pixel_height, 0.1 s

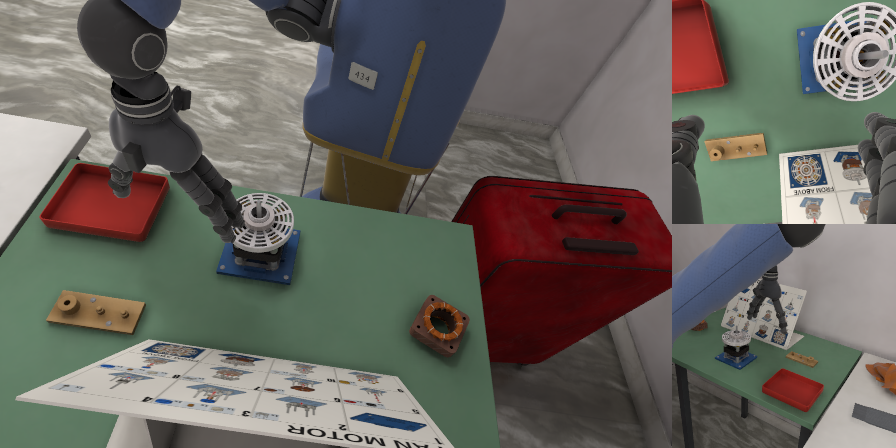R -176 495 377, 0 100 0, 95 0 -30, 152, tips 0 -92 177, 15 90 178, -15 90 178. Base. Camera 688, 11 80 59, 99 -13 0

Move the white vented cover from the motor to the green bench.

R175205193
